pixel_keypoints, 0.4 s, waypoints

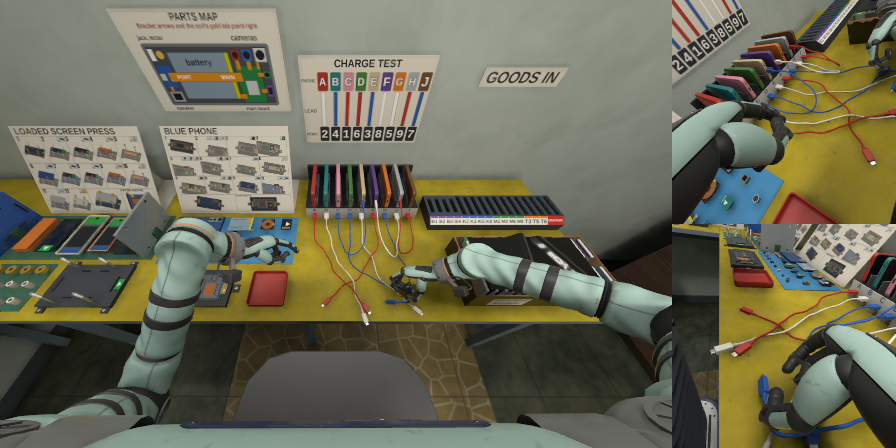R 176 193 609, -35 86 37, -79 -49 38, 10, tips 14 23 90, 14 56 92, 6 36 62. L -134 99 530, 29 72 63, -52 67 -53, 0, tips 28 -66 79, 24 -92 102, 5 -34 54. Base. Head 0 49. Camera 1442, 0 -62 -79

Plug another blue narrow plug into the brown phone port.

R596560480570612495562598501t500500499i500500500m500501499 L469534508478585523483577519t499500501i500499500m500499500 B500500500
